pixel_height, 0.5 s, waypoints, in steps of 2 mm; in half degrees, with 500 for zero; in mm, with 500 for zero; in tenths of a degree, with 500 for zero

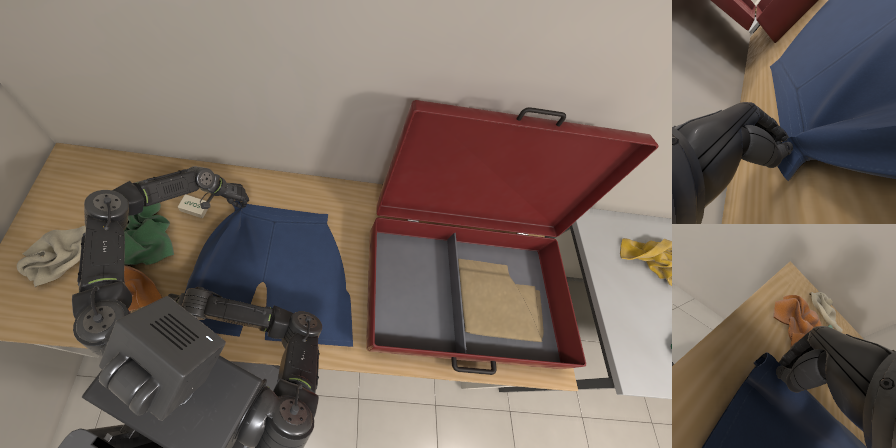R -352 1125 228, 0 100 0, -98 0 17, 0, tips 13 41 100, 14 50 106, 3 49 105, -11 44 103, -23 45 92. L -219 1147 632, 0 100 1, -99 0 -14, 0, tips 14 -41 101, 14 -52 106, 3 -47 105, -11 -43 102, -23 -45 92. Base. Camera 1965, 11 89 45, 99 -12 0

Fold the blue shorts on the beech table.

R186310449500494499500t504519489i502482493m501492496r500500500l500500500 L244201425503499501501t503479488i502522491m501508496r500501500l500501500
